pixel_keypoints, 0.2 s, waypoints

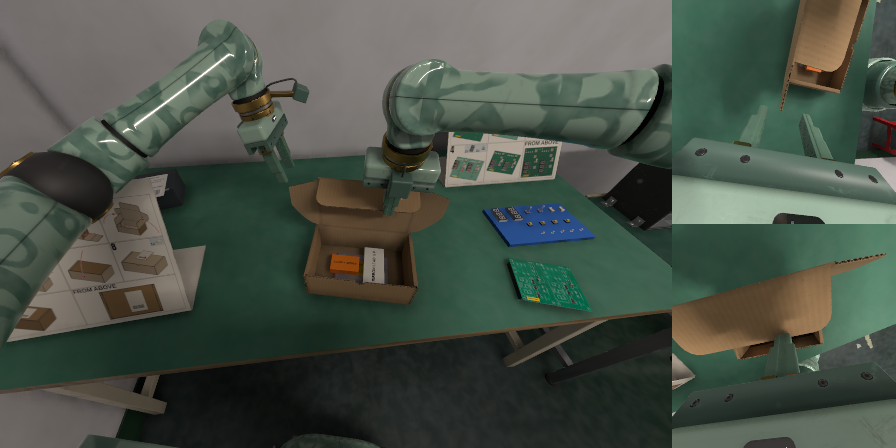R 101 -31 470, 0 57 82, 99 11 -8, 0. L -109 -116 524, 25 68 69, -13 73 -67, 45. Base. Camera 1349, 0 -68 -73

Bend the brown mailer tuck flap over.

R562417553 L422335501 B500500500
